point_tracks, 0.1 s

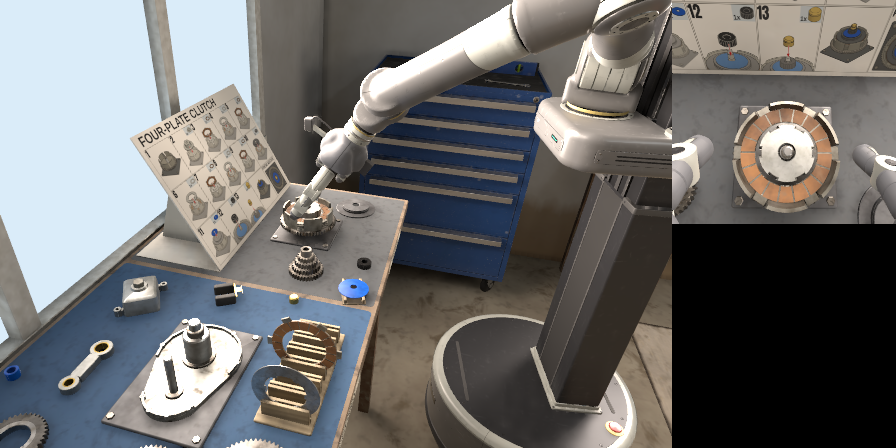R -56 -64 1037, -54 64 55, 29 -47 83, 125, tips 0 -75 176, 30 125 157, 0 73 178, -30 125 157. Camera 570, 4 -86 -51
0: (339.4, 155.2, 0.972)
1: (298.1, 208.6, 0.977)
2: (320.0, 181.2, 1.098)
3: (0.000, -0.075, 0.176)
4: (0.030, 0.125, 0.157)
5: (0.000, 0.073, 0.178)
6: (-0.030, 0.125, 0.157)

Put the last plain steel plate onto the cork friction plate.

0: (335.0, 147.1, 0.948)
1: (294.0, 202.5, 0.957)
2: (321.7, 177.9, 1.075)
3: (0.000, -0.075, 0.175)
4: (0.030, 0.124, 0.157)
5: (0.000, 0.071, 0.178)
6: (-0.030, 0.126, 0.157)
